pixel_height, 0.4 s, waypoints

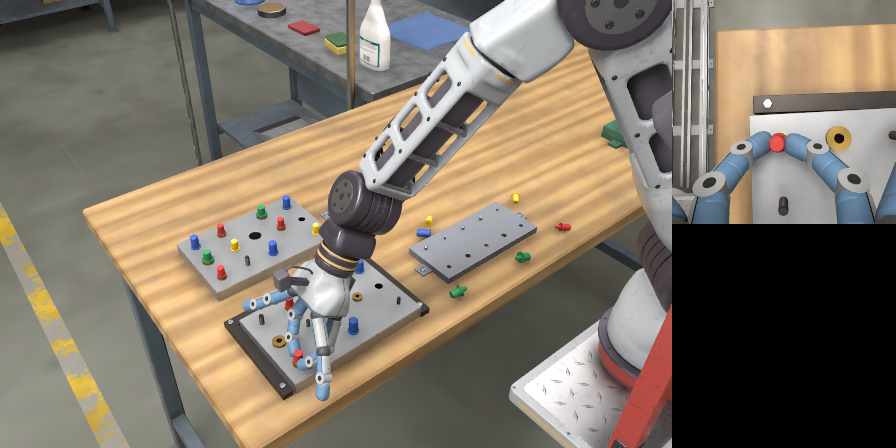R -81 703 588, -44 84 -31, -58 -1 81, 126, tips 18 -99 131, 18 101 131, -18 6 145, -18 -17 149. Camera 757, -1 62 78, 100 2 0

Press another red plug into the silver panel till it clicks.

R289357046499500500500t500499500i500503497m500500503r500513496
